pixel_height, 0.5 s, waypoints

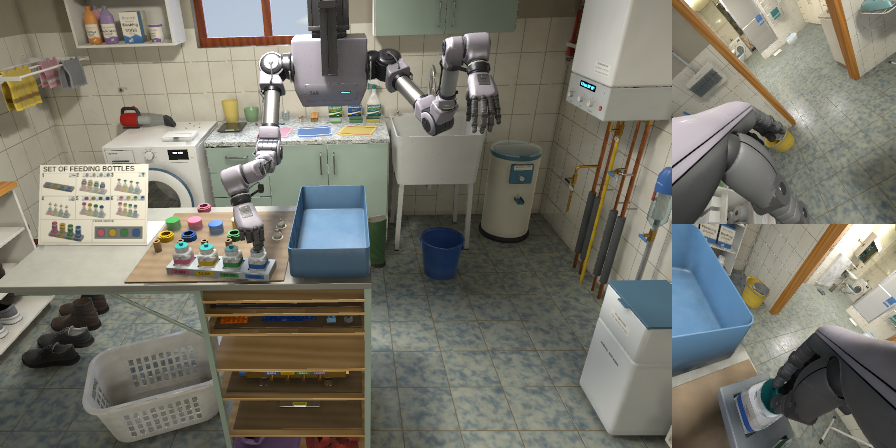R -273 739 1272, 0 100 0, 49 0 -87, 7, tips 14 34 125, 21 56 126, 5 55 125, -12 43 56, -28 40 51. L 387 379 1325, 0 100 0, 1 0 100, 96, tips 15 12 123, 26 -105 124, 5 -106 125, -16 -106 122, -40 -102 103. Base. Camera 851, -1 47 88, 100 3 0

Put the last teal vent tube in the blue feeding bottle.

R255240126500500500516t501491500i501511500m500509500r500499504l500499503 Lt500500500
